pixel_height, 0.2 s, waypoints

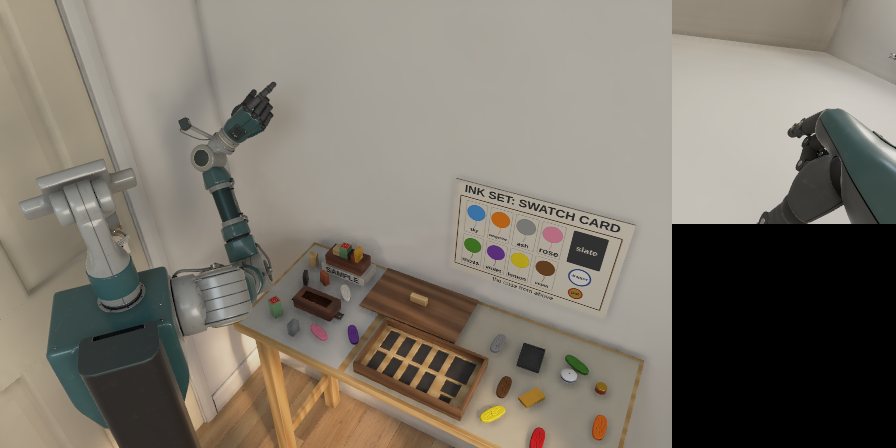R -217 574 1302, 53 -46 71, 55 -45 -70, 72, tips 15 -12 123, 15 106 124, 6 44 74, -10 40 67, -21 39 60. Base. Camera 1177, -4 61 79, 100 6 0

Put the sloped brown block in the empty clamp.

R256105555492463446499t500500500i500500500m500500501r500500500l500500500 B500500500
